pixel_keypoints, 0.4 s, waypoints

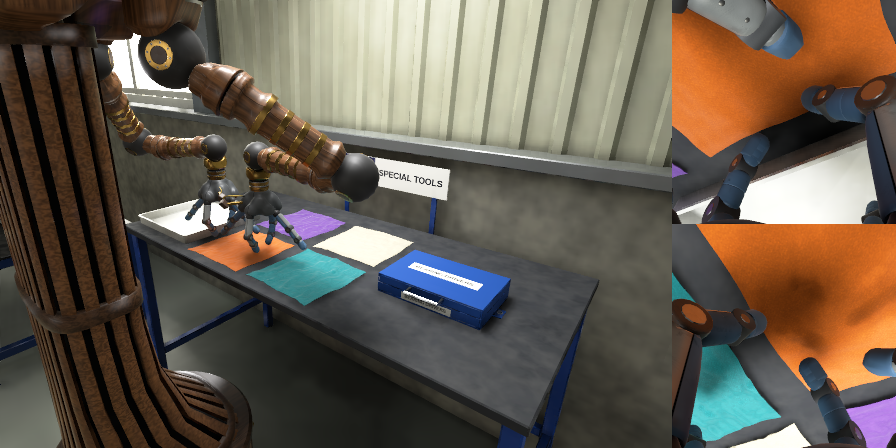R -236 62 1322, -1 94 35, 39 -32 86, 50, tips 0 -35 179, 146 0 158, 0 35 179, -146 0 158. L -399 14 1441, -1 93 36, -40 33 -86, 49, tips 0 35 179, 145 0 159, 0 -34 179, -146 0 158. Base. Camera 579, 1 -93 -36

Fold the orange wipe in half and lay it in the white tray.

R424487509419546506433533512i500500500m500500500r500500500 L384469507379523504394511510t500500500i502500498m500500500r500500500 B500500500
